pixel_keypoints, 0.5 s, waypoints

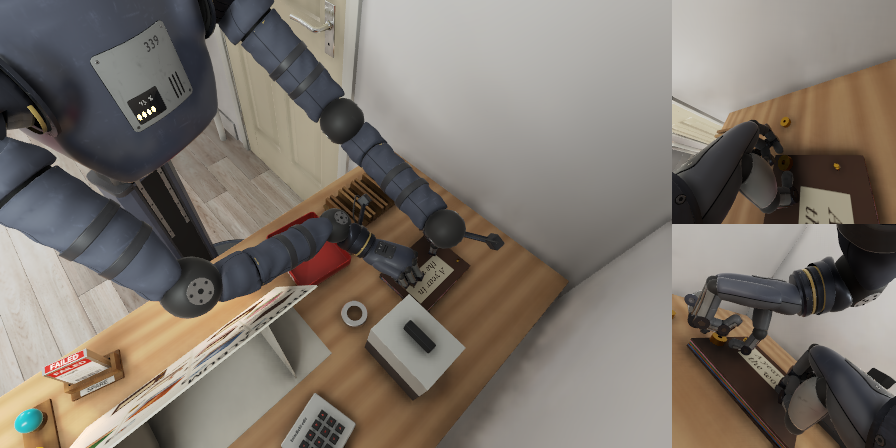R 174 123 797, 45 66 60, 79 2 -62, 0, tips 21 44 80, 18 45 123, 6 44 75, -10 40 66, -22 39 60. L 241 42 862, -3 57 82, -28 78 -55, 16, tips 17 -25 107, 17 -69 108, 7 -43 74, -10 -40 66, -22 -39 60. Base. Camera 743, 3 -57 -82

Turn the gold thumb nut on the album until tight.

R556540514568587513576590514t500501500i499498499m500500500r500500500l500500500 L610482502595530506597519498t500491500i500506500m500500500r500500501l500500500 B500500500
